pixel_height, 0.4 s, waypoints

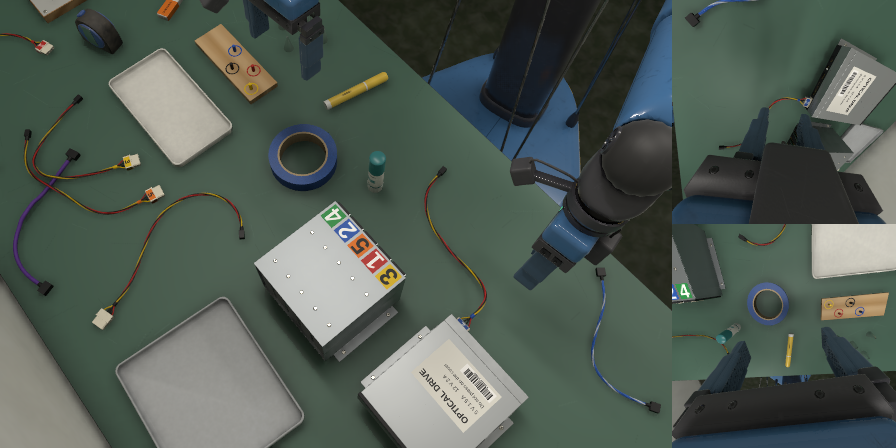R -83 678 543, -3 100 -7, -70 3 71, 94. L 243 753 252, -22 96 -17, -62 -28 -73, 40. Base. Camera 903, -2 92 38, 100 2 0

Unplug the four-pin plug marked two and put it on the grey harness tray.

R284046225 L513279121472575491500
